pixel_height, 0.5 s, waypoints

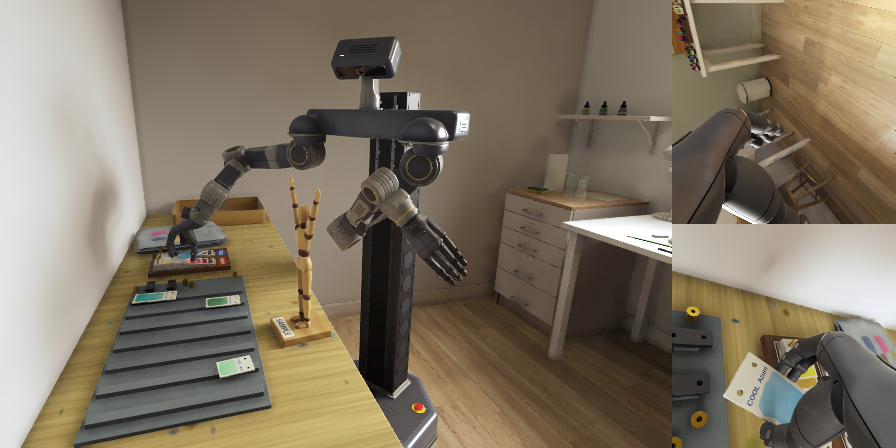R -476 452 1209, -3 100 0, -95 -3 30, 51, tips 14 14 125, 24 80 125, 6 80 125, -10 41 62, -22 40 56. L 256 348 899, 67 65 36, -21 -29 93, 96, tips 15 12 123, 21 -106 124, 4 -106 125, -13 -107 122, -28 -104 102. Base. Camera 533, 0 27 96, 100 -1 0

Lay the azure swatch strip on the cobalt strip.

R174243080501590499485t500504500i500498500m500498500r500500500l500500500 L441262186 B500500500
